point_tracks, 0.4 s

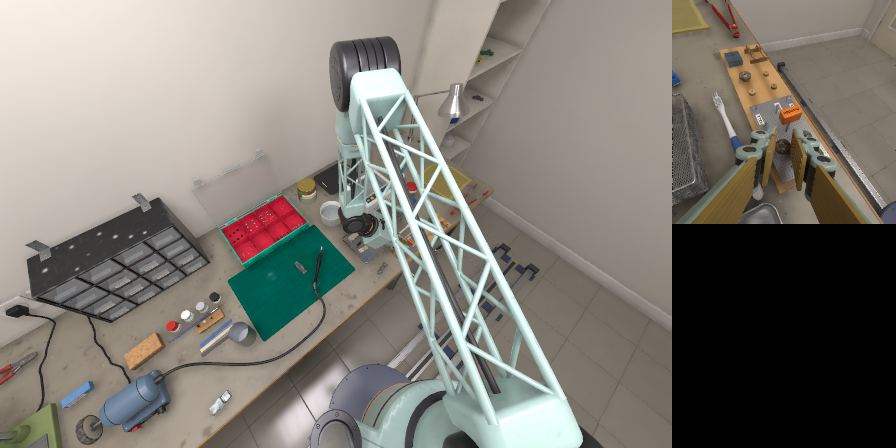R 291 88 1095, 70 33 64, 12 82 -56, 21. Base. Camera 1758, 0 -56 -83
0: (385.6, 234.9, 1.018)
1: (399.9, 238.9, 1.106)
2: (402.4, 247.0, 1.083)
base: (0.000, 0.000, 0.000)

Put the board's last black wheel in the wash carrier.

0: (385.8, 234.5, 1.016)
1: (399.6, 237.1, 1.108)
2: (403.1, 248.1, 1.077)
